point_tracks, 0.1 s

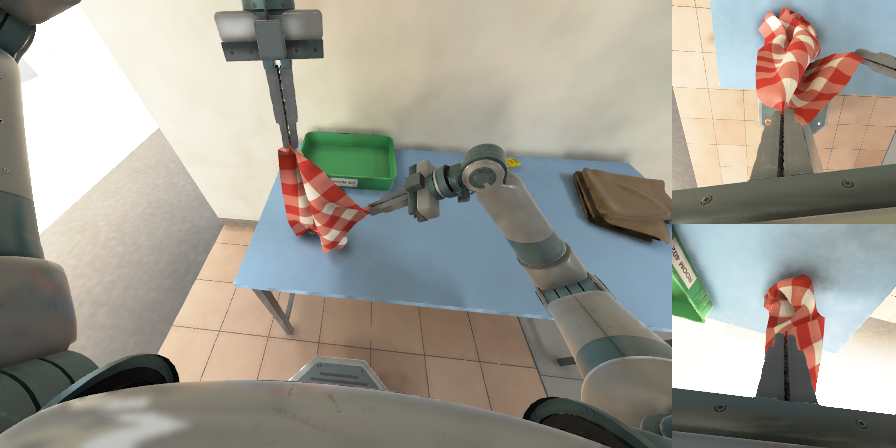R 99 -39 596, -67 25 70, -16 88 -45, 2. L -81 -150 398, 1 71 70, 99 -8 6, 2. Base. Head 5 52. Camera 649, 0 -61 -79
0: (413.6, 192.8, 0.511)
1: (372.7, 204.7, 0.600)
2: (372.0, 211.7, 0.591)
10: (275.9, 54.6, 0.313)
11: (295.7, 138.0, 0.398)
12: (283.0, 138.8, 0.397)
base: (0.000, 0.000, 0.000)
head: (0.089, 0.909)

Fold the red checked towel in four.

0: (425.3, 174.6, 0.485)
1: (384.0, 195.0, 0.578)
2: (384.2, 201.5, 0.569)
10: (273.6, 53.8, 0.306)
11: (293.9, 139.1, 0.391)
12: (282.3, 139.9, 0.389)
